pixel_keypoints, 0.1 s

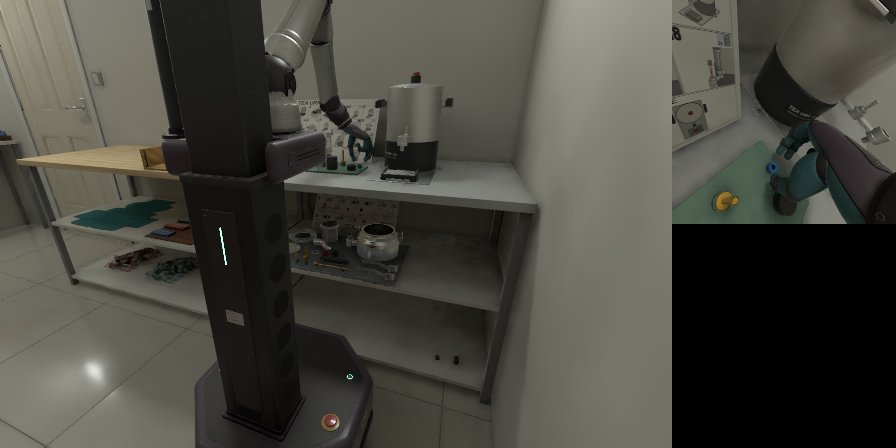R 94 -261 1239, 2 93 37, 100 -1 -2, 29, tips 15 25 124, 23 69 126, 6 69 125, -10 40 66, -21 39 60. Base. Camera 1044, -2 -93 -37

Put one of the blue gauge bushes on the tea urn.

R523354501514402501530401501t500500500i500500500m500500500r500500501l500501500 B500500500
